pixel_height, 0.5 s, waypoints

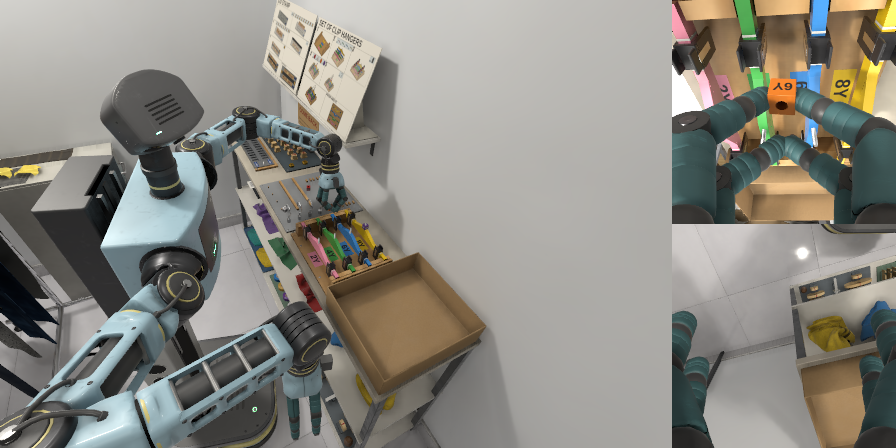R -20 659 244, 0 100 0, -20 0 98, 112, tips 19 -66 131, 19 66 131, -19 66 131, -19 -66 131. L 41 734 891, 11 96 -26, 91 0 40, 9, tips 19 12 129, 19 -14 131, -19 -3 127, -19 5 127. Base. Camera 874, 5 67 74, 100 -7 0

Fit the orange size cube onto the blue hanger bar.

R300391214500500500500 L353221144499490499491t500462470i500551439m500541451r500458452 B500500500
